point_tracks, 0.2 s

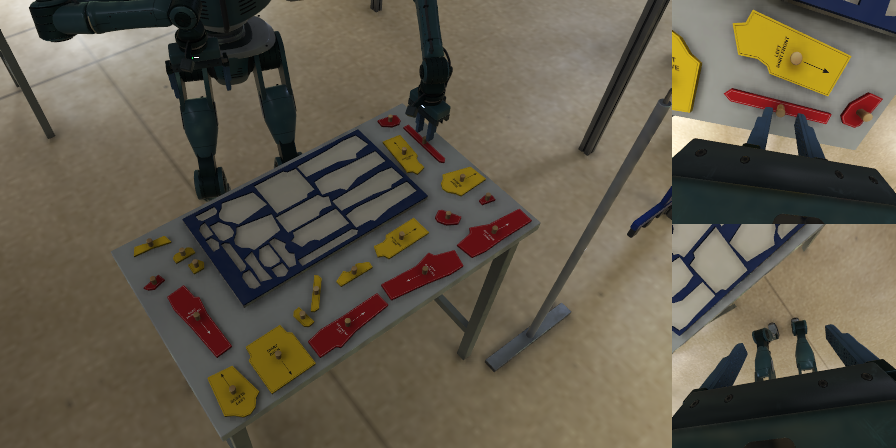R -317 -324 1420, 0 60 80, -97 19 -15, 110. L 244 -253 1636, 0 60 80, -59 -65 48, 32. Base. Camera 1998, 0 -60 -80
0: (192.4, 44.8, 1.324)
1: (229.1, 83.0, 1.429)
2: (174.3, 91.4, 1.410)
10: (429.4, 97.3, 1.540)
11: (417.5, 125.5, 1.649)
12: (430.1, 136.3, 1.623)
base: (0.000, 0.000, 0.000)

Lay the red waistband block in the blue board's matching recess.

0: (192.5, 44.9, 1.324)
1: (229.1, 83.0, 1.429)
2: (174.3, 91.4, 1.410)
10: (429.6, 98.3, 1.542)
11: (417.8, 126.4, 1.651)
12: (430.4, 137.2, 1.626)
